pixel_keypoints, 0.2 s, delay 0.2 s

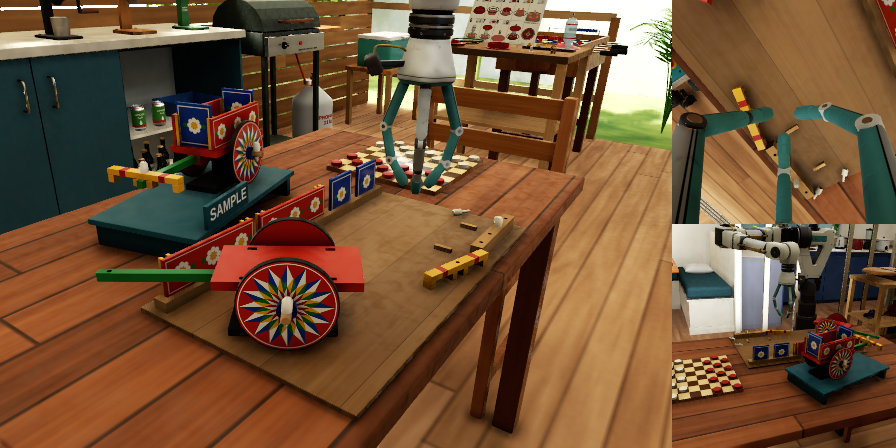R 119 -63 809, -3 92 40, 15 -39 91, 28, tips 0 -20 199, 18 10 200, -17 10 199. Base. Camera 410, 2 -91 -41

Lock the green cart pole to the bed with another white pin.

R653330585644449581642433581t500500500i500500500m500500500 B500500500
